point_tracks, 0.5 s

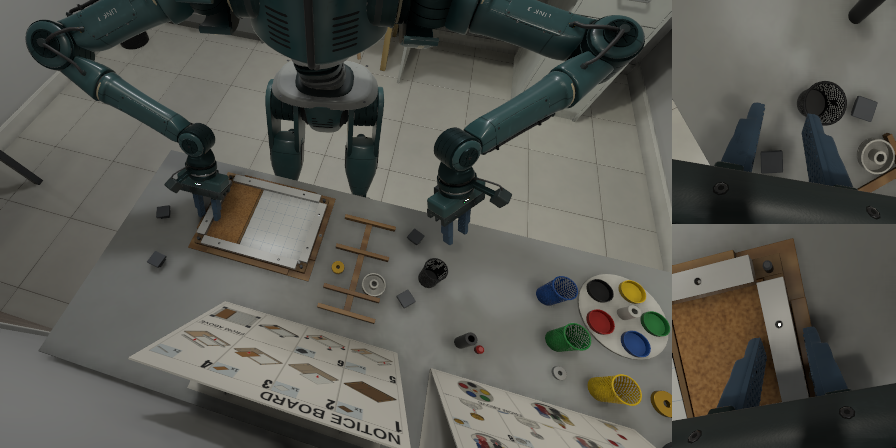R -335 -28 844, -12 77 63, -96 -24 11, 34. L 259 20 692, 23 72 66, -82 51 -26, 34. Base. Camera 775, 1 -45 -89
0: (201.9, 173.3, 0.768)
1: (217.7, 215.0, 0.841)
2: (199.0, 210.1, 0.847)
10: (455.3, 188.6, 0.613)
11: (445.4, 238.8, 0.684)
12: (463.5, 225.9, 0.699)
base: (0.000, 0.000, 0.000)

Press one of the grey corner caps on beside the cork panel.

0: (189.4, 171.2, 0.731)
1: (211.2, 216.5, 0.802)
2: (182.7, 208.2, 0.812)
